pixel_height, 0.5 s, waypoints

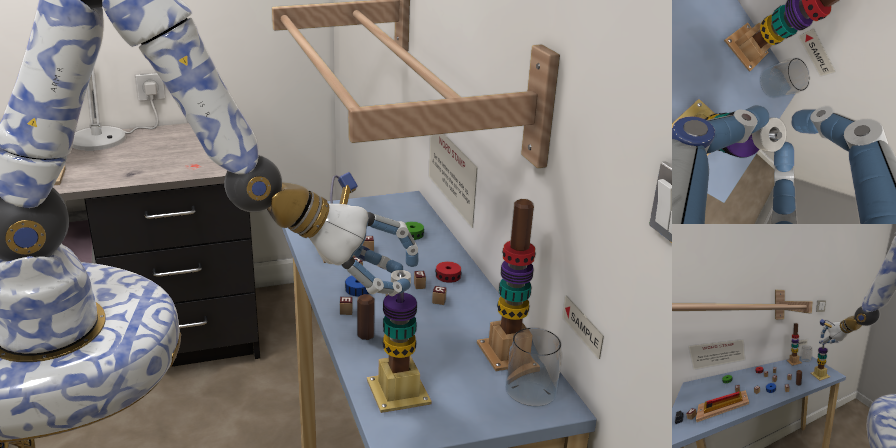R 86 578 972, 79 60 12, 42 -39 -82, 25, tips 0 -23 147, 14 8 145, -20 12 147. Base. Camera 799, -1 46 89, 100 1 0

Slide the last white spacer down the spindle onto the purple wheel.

R401278204500500500485t500505498i500500500m505495498 B500500500
